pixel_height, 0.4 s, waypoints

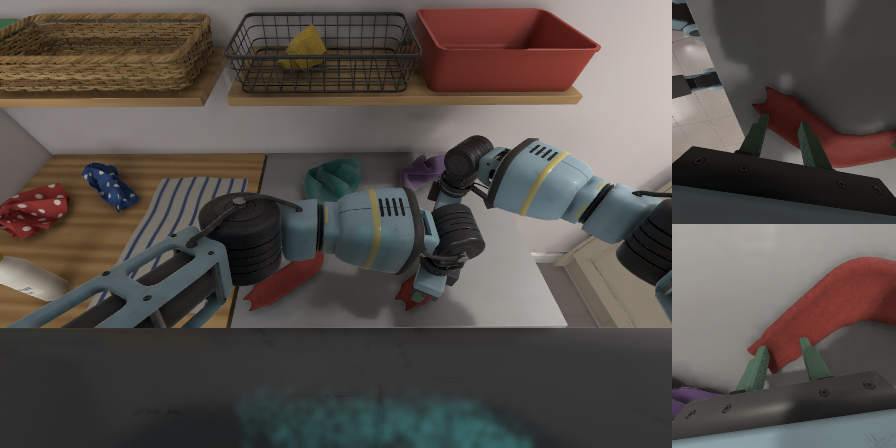R 268 552 415, 1 100 0, -41 0 -91, 44. L 184 541 224, 1 100 0, 42 0 91, 42. Base. Head 0 54. Camera 578, 0 81 59, 100 0 0

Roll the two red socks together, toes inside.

R435220021500499500493 L418287031500500500497
